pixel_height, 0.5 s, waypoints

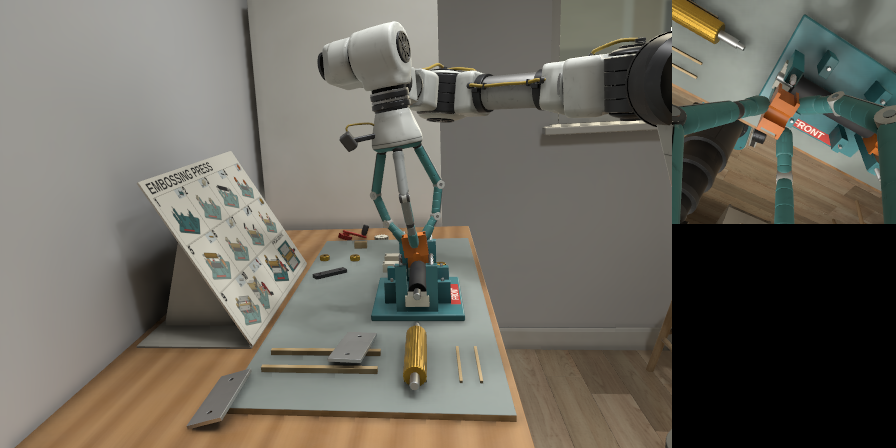R 110 236 888, 13 99 -5, 15 3 99, 25, tips 0 -21 199, 16 9 199, -15 9 199. Base. Camera 379, -1 23 97, 100 6 0

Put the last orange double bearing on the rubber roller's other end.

R412246126500501500485t500507498i499496499m501495499 B500500500
